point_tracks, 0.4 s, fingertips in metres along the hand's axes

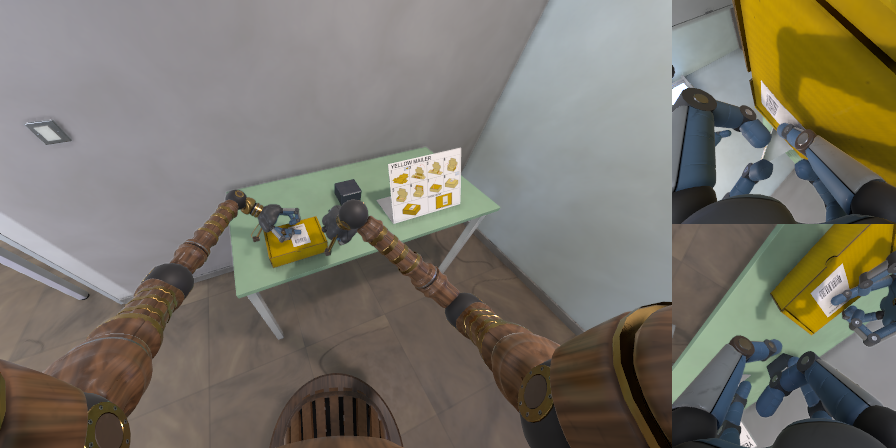R -5 20 890, -19 17 97, -31 -95 10, 20, tips 0 -17 179, -26 0 114, 0 22 179, -95 0 179. L -170 32 1001, 82 46 35, -58 65 50, 14, tips 0 0 179, 34 0 132, 0 -34 132, -34 0 132. Base. Camera 865, 0 -66 -75
0: (340.0, 223.1, 0.774)
1: (335.2, 232.9, 0.888)
2: (332.1, 223.3, 0.892)
3 thumb: (0.000, -0.017, 0.179)
4 index: (-0.026, 0.000, 0.114)
5 middle: (0.000, 0.022, 0.179)
6 ring: (-0.095, 0.000, 0.179)
10: (272.4, 217.7, 0.960)
11: (295.1, 232.6, 1.010)
12: (298.8, 227.8, 0.993)
13 thumb: (0.000, 0.000, 0.179)
14 index: (0.034, 0.000, 0.132)
15 middle: (0.000, -0.034, 0.132)
16 ring: (-0.034, 0.000, 0.132)
base: (0.000, 0.000, 0.000)

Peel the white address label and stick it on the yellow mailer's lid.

0: (339.7, 222.9, 0.776)
1: (335.0, 232.7, 0.890)
2: (331.9, 223.2, 0.894)
3 thumb: (0.000, -0.018, 0.180)
5 middle: (0.000, 0.022, 0.178)
10: (272.5, 218.6, 0.962)
11: (293.7, 235.3, 1.018)
12: (300.2, 227.1, 0.990)
13 thumb: (0.000, 0.025, 0.189)
